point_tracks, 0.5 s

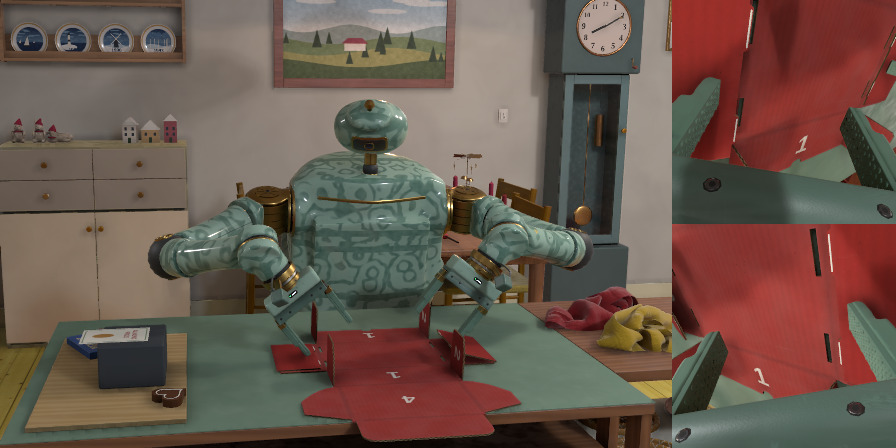R -20 207 1632, 59 77 24, -79 62 -3, 90. L 201 188 1665, -62 79 4, -77 -59 -22, 90. Base. Camera 545, 1 -98 -18
0: (286.2, 284.4, 1.604)
1: (347.4, 314.0, 1.634)
2: (301.8, 350.0, 1.631)
10: (477.3, 271.4, 1.660)
11: (417.3, 303.8, 1.653)
12: (459.8, 336.1, 1.677)
base: (0.000, 0.000, 0.000)

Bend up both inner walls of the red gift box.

0: (286.2, 285.4, 1.604)
1: (347.6, 314.7, 1.634)
2: (302.1, 350.8, 1.631)
10: (476.3, 278.5, 1.661)
11: (416.3, 310.7, 1.654)
12: (458.5, 343.0, 1.679)
